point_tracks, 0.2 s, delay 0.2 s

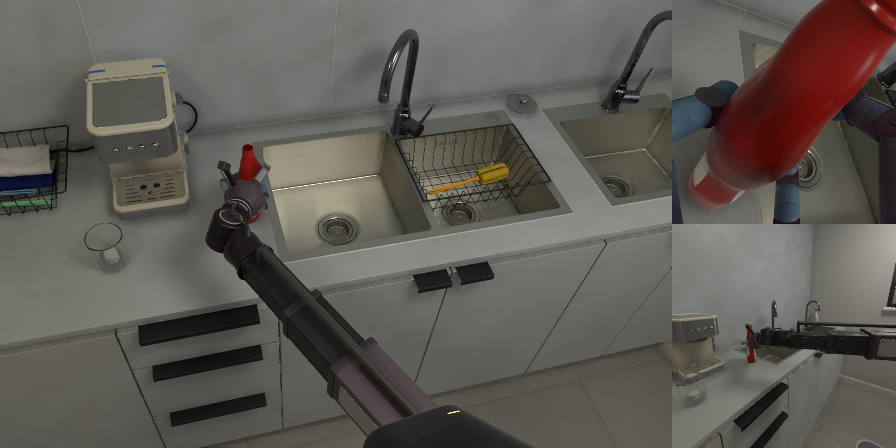R -188 -106 1420, 13 -48 87, 99 16 -6, 48, tips 0 -41 146, 24 17 145, -20 16 144. Camera 1140, 5 -65 -76
0: (241.6, 201.2, 1.316)
1: (240.8, 175.9, 1.422)
2: (269.2, 180.3, 1.418)
3: (0.000, -0.041, 0.146)
4: (0.024, 0.017, 0.145)
5: (-0.020, 0.016, 0.144)

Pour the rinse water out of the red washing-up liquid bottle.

0: (241.2, 197.2, 1.306)
1: (243.6, 172.5, 1.412)
2: (265.9, 176.0, 1.409)
3: (0.000, -0.022, 0.141)
4: (0.012, 0.001, 0.138)
5: (-0.014, 0.003, 0.140)
